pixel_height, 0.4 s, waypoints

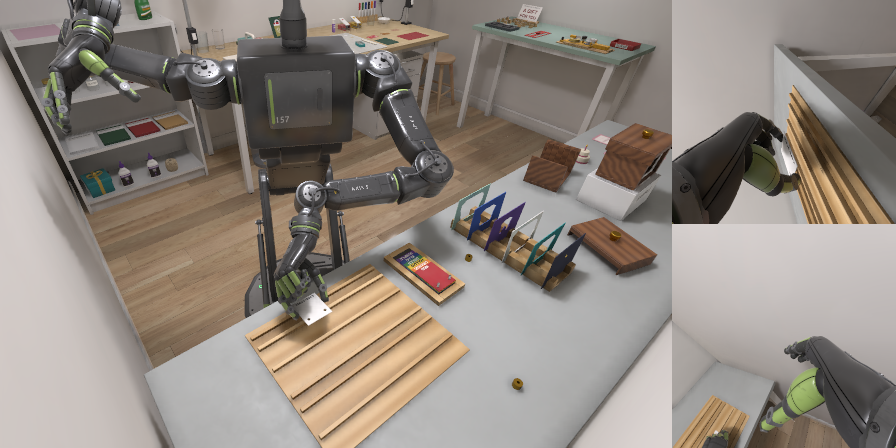R -401 274 646, 57 64 -52, -71 7 -70, 96, tips 15 -12 123, 21 106 124, 4 106 125, -13 107 122, -28 104 102. L -49 630 513, 47 63 -62, 80 0 61, 36, tips 15 -12 124, 15 -82 126, 6 -43 71, -10 -40 63, -21 -40 57. Base. Camera 683, 1 63 77, 100 -1 0

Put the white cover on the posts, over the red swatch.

R099107408500500500500 L381282051500499499496t501498500i500502500m500500500r500500500l501500500 B500500500
